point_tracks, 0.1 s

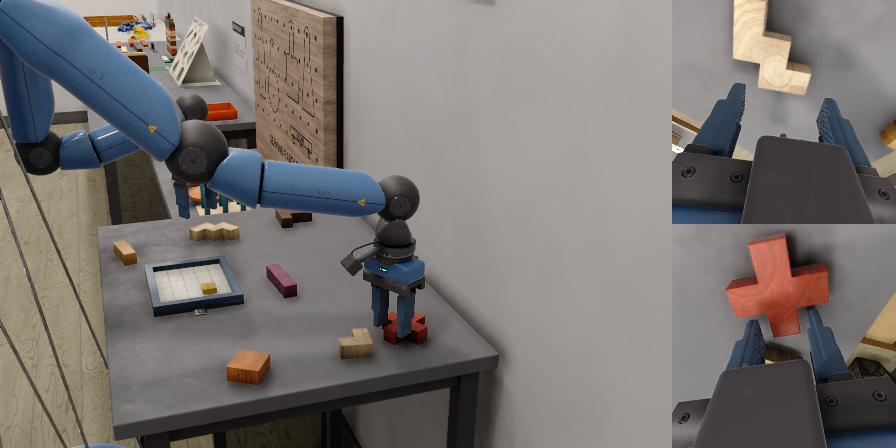R 96 168 1273, 0 93 36, 71 25 -66, 42. L -313 -37 1701, 0 93 36, -64 28 -71, 69. Base. Camera 653, 0 -93 -36
0: (393.3, 257.2, 1.230)
1: (377.7, 315.9, 1.293)
2: (405.4, 328.3, 1.253)
10: (193.2, 155.8, 1.658)
11: (181.5, 212.1, 1.670)
12: (211.9, 201.7, 1.733)
base: (0.000, 0.000, 0.000)

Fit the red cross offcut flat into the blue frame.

0: (392.8, 261.2, 1.232)
1: (377.5, 319.6, 1.296)
2: (405.1, 332.1, 1.255)
10: (193.1, 155.8, 1.658)
11: (181.5, 212.1, 1.670)
12: (211.8, 201.7, 1.733)
